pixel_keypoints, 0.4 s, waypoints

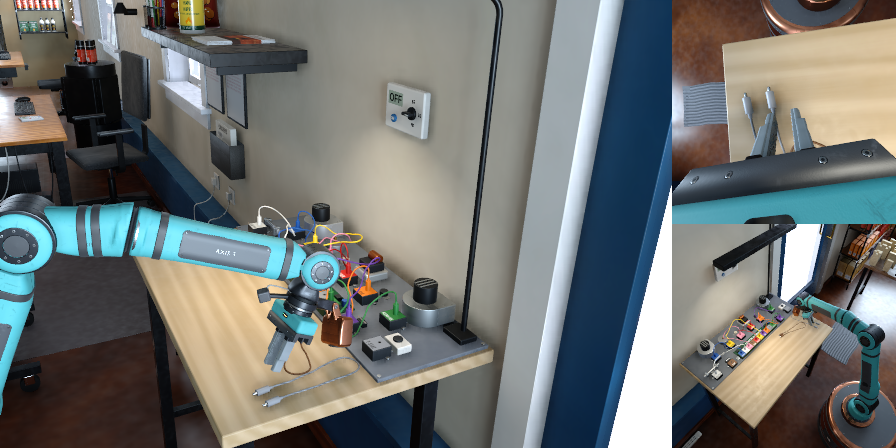R -131 291 1265, -41 91 9, -56 -33 76, 21. Camera 802, 2 -93 -38

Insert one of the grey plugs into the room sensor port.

R461641487442726486433711486
